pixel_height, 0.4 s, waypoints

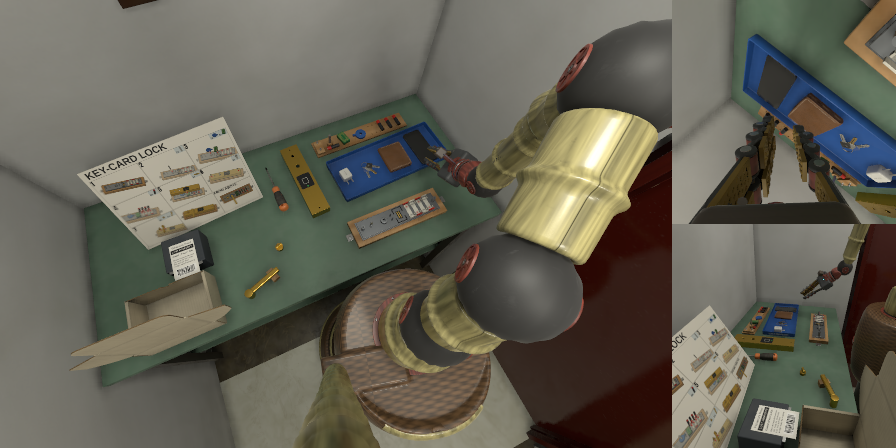R 309 787 570, -17 66 73, -54 56 -63, 22. Base. Camera 937, -1 92 39, 100 1 0

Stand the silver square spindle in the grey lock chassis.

R388136156477465460500
